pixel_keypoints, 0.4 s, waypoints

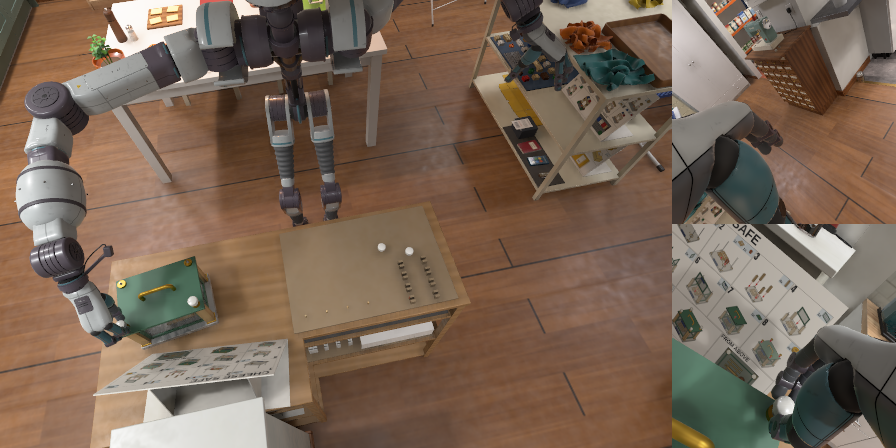R -595 277 1058, 4 50 86, 36 80 -48, 19, tips 22 37 153, 34 75 155, 9 77 154. L 604 -436 1172, 5 51 86, -96 -21 18, 119, tips 22 14 152, 30 -130 154, 6 -130 154. Base. Camera 1210, -4 -52 -86

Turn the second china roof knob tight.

R259628500286643496283655503t500512496i498491497m500495498 L712232500
